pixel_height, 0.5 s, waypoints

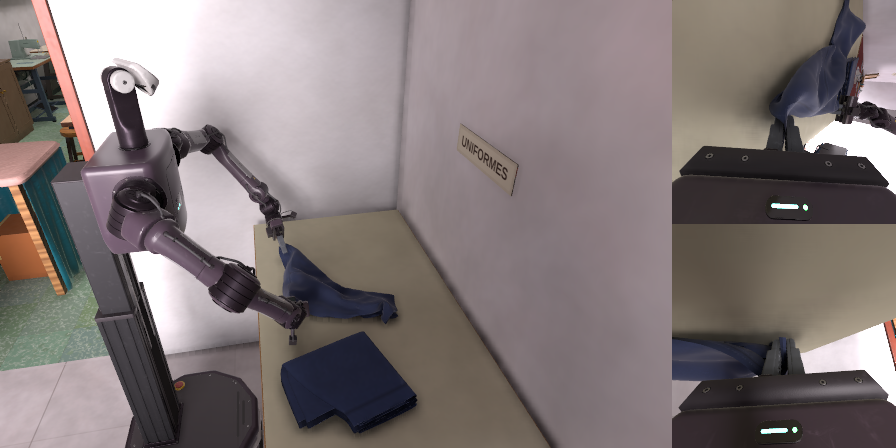R -171 1016 1130, -15 57 81, -98 0 -18, 8. L -222 993 1441, 34 59 -74, 14 -80 -58, 3. Base. Camera 1033, -1 52 86, 100 1 0

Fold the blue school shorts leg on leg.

R290301040499509515497 L284246059496497503497 B500500500
